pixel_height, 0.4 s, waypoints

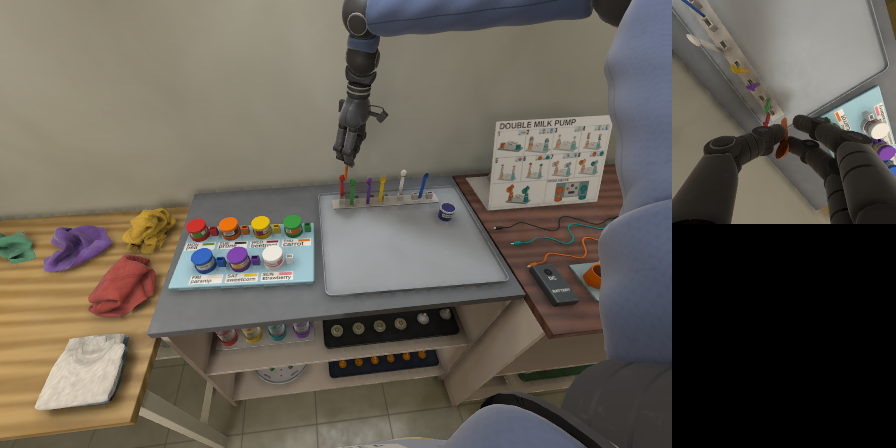R 42 485 740, -7 100 -2, -51 -6 -86, 2, tips 0 -10 174, 15 21 178, -15 10 174. Base. Head -15 46. Camera 719, 0 72 69, 100 0 0

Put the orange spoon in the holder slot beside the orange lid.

R319160236500551500498t500502499i500500500m500497499 B500500500
